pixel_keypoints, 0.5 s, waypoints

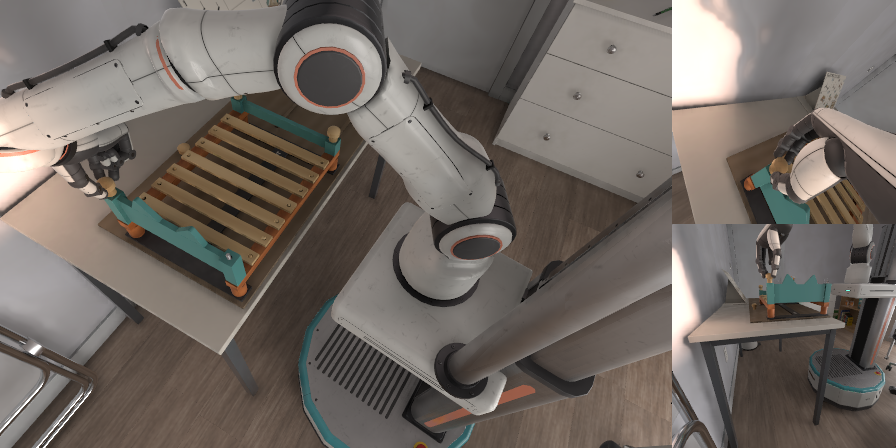R -454 -83 757, -9 54 84, -8 -84 53, 23, tips 21 44 176, 34 88 178, 8 89 178, -14 58 86, -30 57 77. Base. Camera 1617, 8 -53 -84

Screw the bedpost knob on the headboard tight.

R238367501261440508274427495t500503500i500499500m500499500r500500498l500500499 B500500500
